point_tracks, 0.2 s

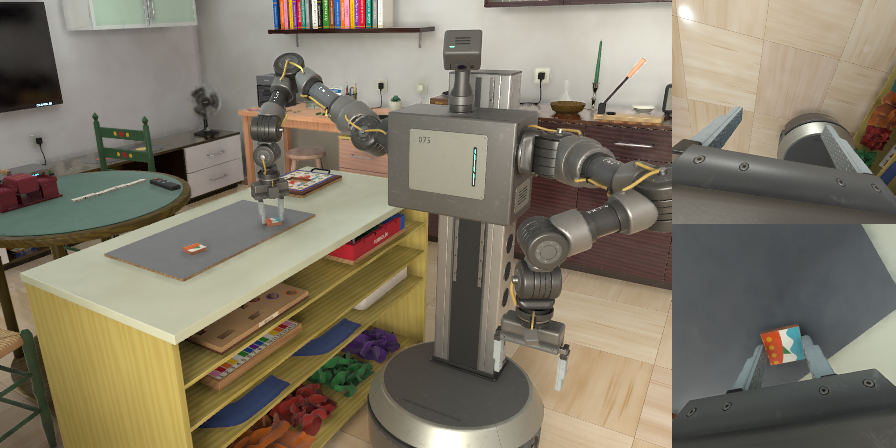R -204 -20 1833, 3 94 35, 92 -16 36, 49. L 385 300 1152, 3 94 35, -83 -17 54, 110. Base. Camera 1375, -3 -94 -34
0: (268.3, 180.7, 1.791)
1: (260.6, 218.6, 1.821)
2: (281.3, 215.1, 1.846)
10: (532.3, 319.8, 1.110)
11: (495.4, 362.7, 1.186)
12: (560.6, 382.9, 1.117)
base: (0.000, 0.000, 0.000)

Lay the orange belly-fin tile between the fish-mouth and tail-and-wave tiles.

0: (268.3, 179.6, 1.791)
1: (262.1, 217.3, 1.822)
2: (279.7, 214.3, 1.843)
10: (532.3, 319.9, 1.110)
11: (495.3, 362.7, 1.186)
12: (560.6, 382.9, 1.117)
